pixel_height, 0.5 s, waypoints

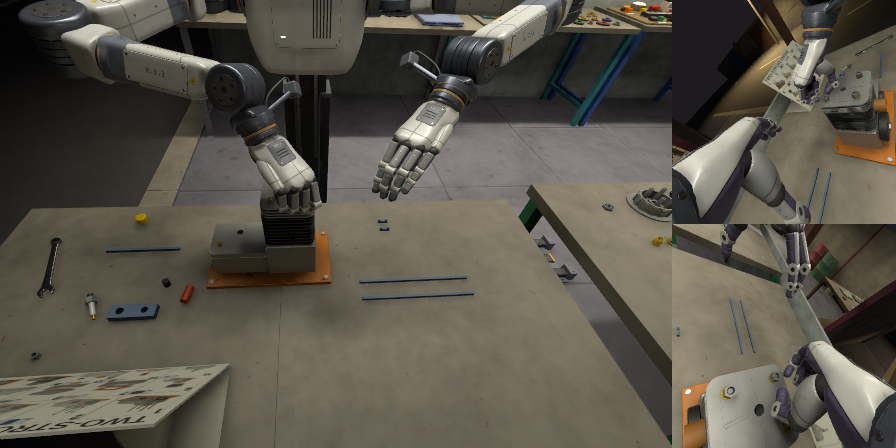R -54 410 433, 0 100 0, 76 0 -65, 8, tips 17 31 106, 18 64 108, 7 44 74, -10 40 66, -21 39 59. L 131 353 459, -11 98 -13, 64 17 75, 96, tips 15 19 119, 21 -112 121, 4 -112 122, -12 -113 118, -28 -111 98. Base. Camera 626, 3 72 69, 100 -5 0

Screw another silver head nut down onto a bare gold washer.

R299204216500437499499t500500500i500500499m500500500r500500500l499500500 L398177273500500500500t500500500r500500500l500500500 B500500500
